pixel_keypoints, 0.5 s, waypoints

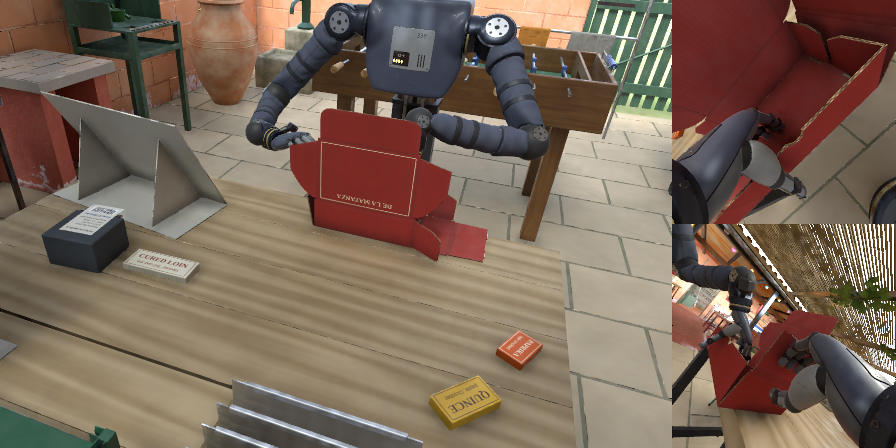R -54 -153 1288, 55 82 -15, 47 -45 -76, 37, tips 15 21 124, 21 71 125, 4 74 125, -12 73 122, -27 75 110. L 147 -50 1284, 3 79 62, 53 -54 66, 93, tips 15 7 125, 21 -100 126, 4 -102 124, -12 -95 121, -28 -96 106. Base. Camera 1422, 5 -85 -52

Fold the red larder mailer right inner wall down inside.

R460367467483428476494413483t500502500i500501501m500496500r500498500l500498500 L557416502564457501546489506t500499501i500500500m500502502r500500500
